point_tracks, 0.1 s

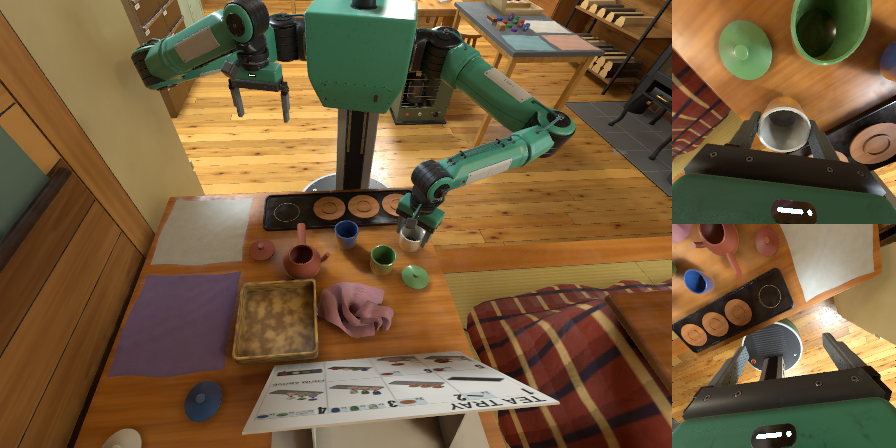R -185 -281 774, -2 65 76, -98 -15 10, 110. L 214 33 858, -2 64 77, -77 -50 40, 68. Base. Camera 725, 2 -65 -76
0: (253.8, 63.6, 0.682)
1: (287.1, 115.8, 0.768)
2: (238.0, 110.0, 0.780)
10: (421.1, 205.4, 0.766)
11: (397.7, 226.7, 0.876)
12: (424.6, 242.8, 0.841)
base: (0.000, 0.000, 0.000)

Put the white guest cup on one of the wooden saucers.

0: (253.8, 63.5, 0.682)
1: (287.0, 115.7, 0.768)
2: (238.0, 109.9, 0.780)
10: (422.3, 201.1, 0.755)
11: (398.9, 223.6, 0.864)
12: (425.3, 239.2, 0.830)
